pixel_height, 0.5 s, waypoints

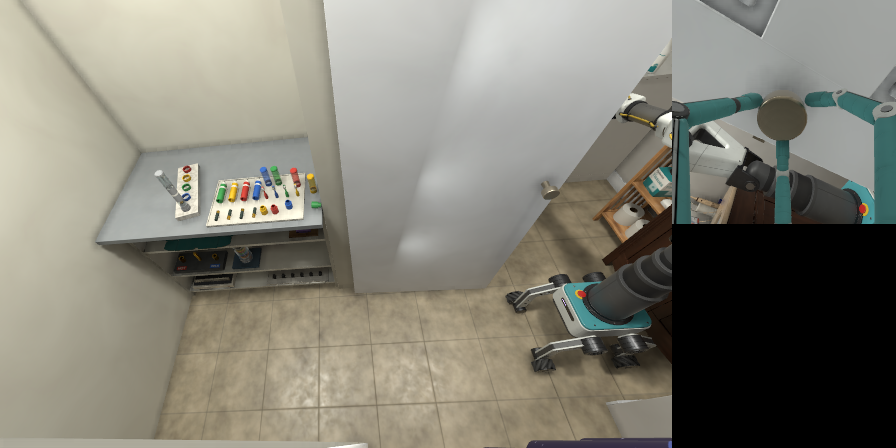R 690 880 861, 0 0 -100, 1 100 0, 52, tips 0 -33 199, 28 16 198, -29 15 199. Base. Camera 998, -8 81 59, 100 9 0

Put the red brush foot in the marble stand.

R532163119500500500514t500493501i505503500m494505500 B500500500
